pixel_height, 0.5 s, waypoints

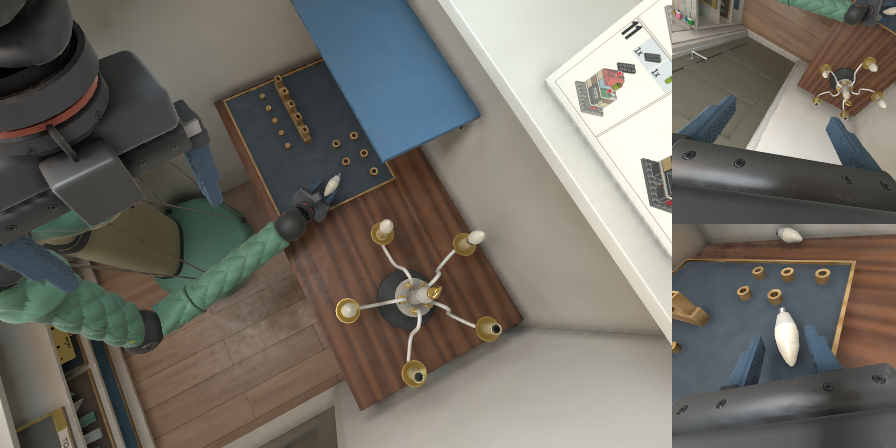R -4 1150 401, 50 49 71, 82 0 -57, 49. L -145 283 65, -3 96 -29, 77 20 61, 110. Base. Camera 1215, 2 97 24, 100 -2 0

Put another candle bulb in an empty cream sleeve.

R331184032501500499500 L140224933500500500500 B500500500
